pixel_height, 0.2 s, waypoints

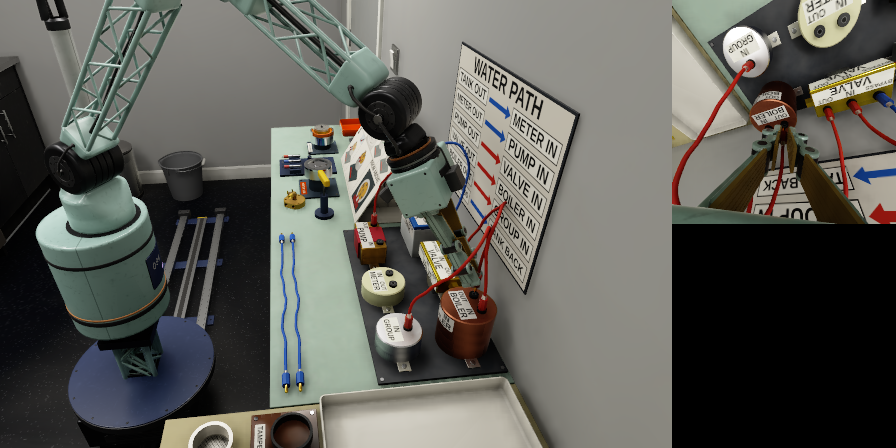R 248 546 668, 47 86 -20, 40 0 92, 13. Camera 701, 0 55 84, 100 0 0

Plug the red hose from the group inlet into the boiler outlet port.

R468273149501501500487
